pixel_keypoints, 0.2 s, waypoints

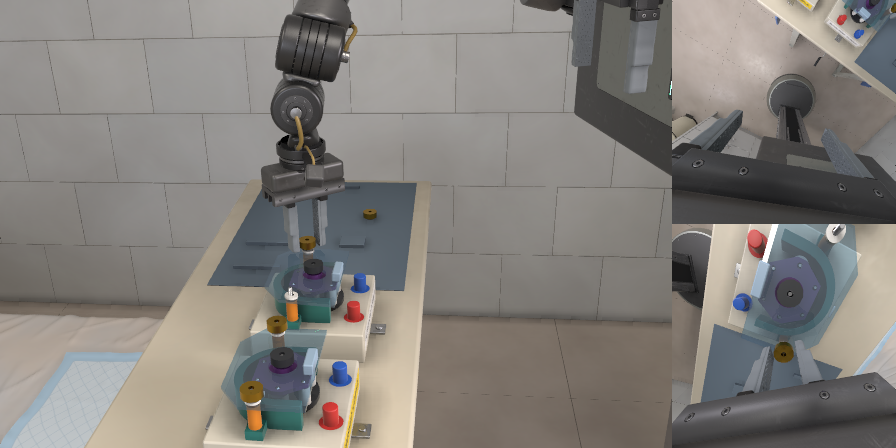R -43 23 1185, 4 91 42, -89 23 -40, 31. L 292 -169 862, 4 91 42, -18 -41 90, 110. Base. Camera 623, -4 -91 -42

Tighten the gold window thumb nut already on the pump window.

R465408500479512507459532492 L779115500 B500500500
